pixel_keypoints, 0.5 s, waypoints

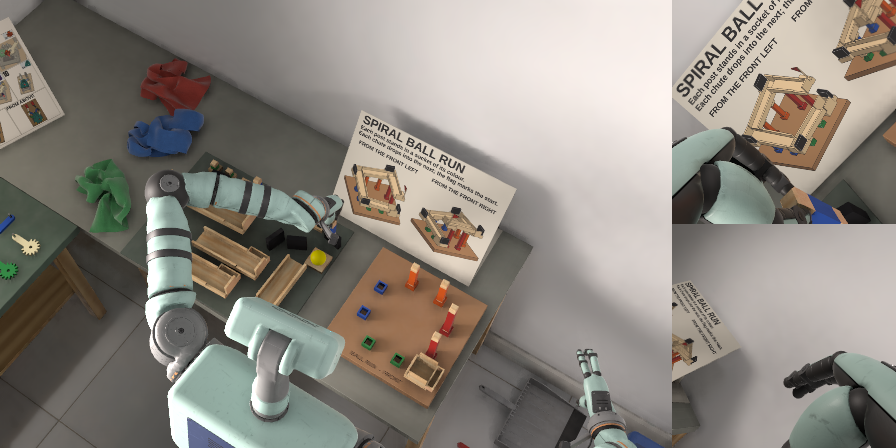R 477 300 1507, 1 -10 100, 3 -100 -10, 81, tips 13 -10 103, 18 89 104, 3 90 105. L -9 -6 1849, -1 49 87, -53 74 -42, 2, tips 13 -28 104, 13 -48 105, 5 -38 53. Base. Camera 2501, 1 -49 -87

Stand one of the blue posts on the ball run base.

R763758500741766500744691500t500500500i500500500m500500500 L543517486538556488542549486t501488495i502512496 B500500500
